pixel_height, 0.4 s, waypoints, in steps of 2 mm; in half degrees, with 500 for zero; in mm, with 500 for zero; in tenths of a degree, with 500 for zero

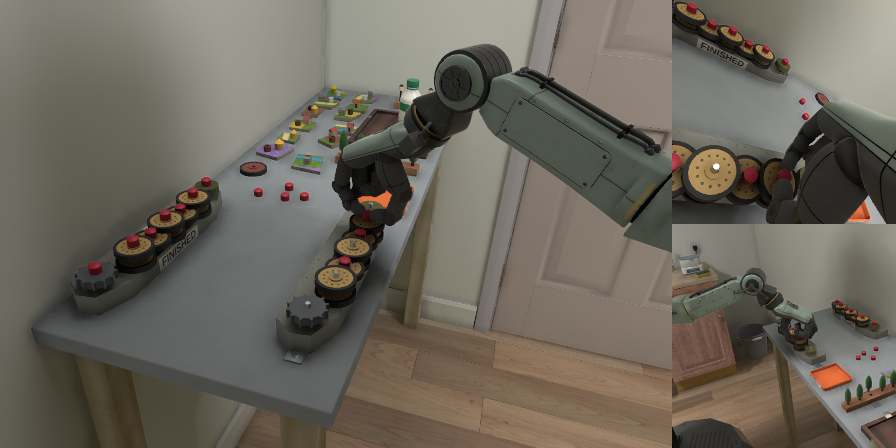R 60 402 702, 0 100 0, -74 0 67, 3, tips 22 39 128, 25 70 130, 8 54 75, -13 51 67. Base. Camera 1198, 2 51 86, 100 -3 0

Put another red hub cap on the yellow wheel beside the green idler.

R367218398500500500503t500498500i500502500m500500501r500500500
